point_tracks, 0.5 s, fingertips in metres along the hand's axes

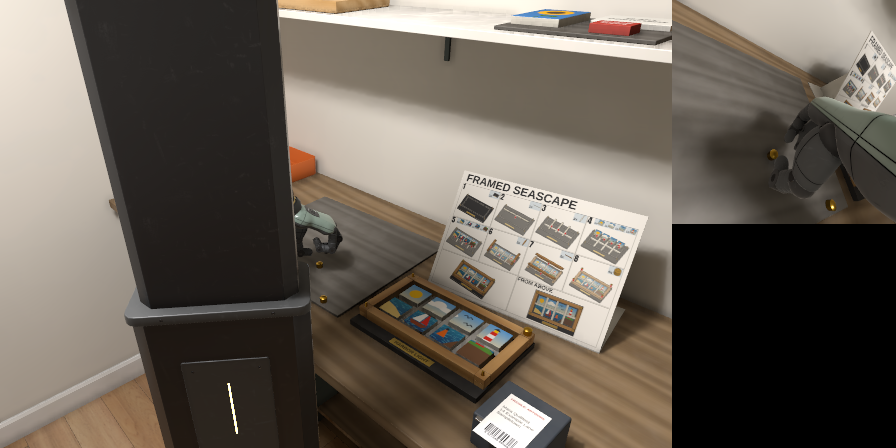R -47 84 1402, 3 88 47, 97 -13 19, 15, tips 23 32 128, 23 80 131, 8 52 89, -13 49 79. Base. Camera 782, -3 -88 -47
0: (315.4, 214.4, 1.346)
1: (311.0, 255.4, 1.399)
2: (323.7, 253.5, 1.406)
3 thumb: (0.023, 0.032, 0.128)
4 index: (0.023, 0.080, 0.131)
5 middle: (0.008, 0.052, 0.089)
6 ring: (-0.013, 0.049, 0.079)
base: (0.000, 0.000, 0.000)

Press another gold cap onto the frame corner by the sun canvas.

0: (315.9, 224.9, 1.361)
1: (311.3, 264.9, 1.415)
2: (323.9, 263.1, 1.421)
3 thumb: (0.022, 0.033, 0.129)
4 index: (0.023, 0.079, 0.131)
5 middle: (0.008, 0.052, 0.088)
